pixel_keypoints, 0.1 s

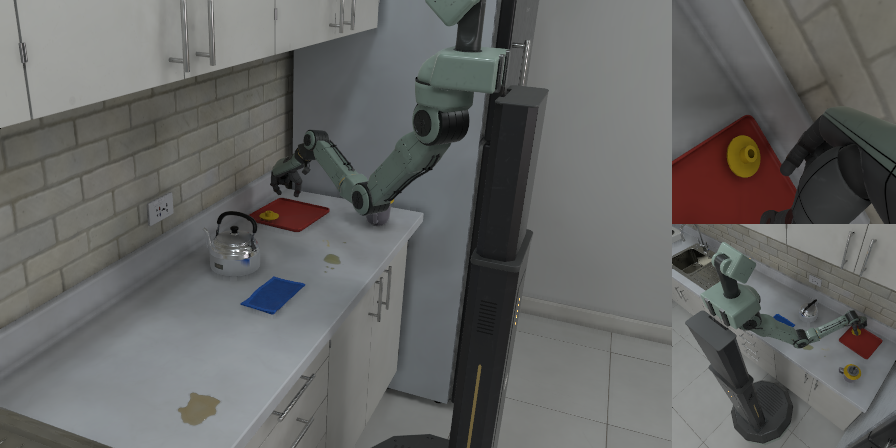R -177 -117 2397, 6 74 67, -96 -14 24, 28, tips 19 24 148, 20 89 150, 8 53 89, -13 48 80. Base. Camera 1832, 4 -92 -39

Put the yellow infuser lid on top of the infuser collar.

R436416502447456502432454502t500500500i500500500m500500500r500500500
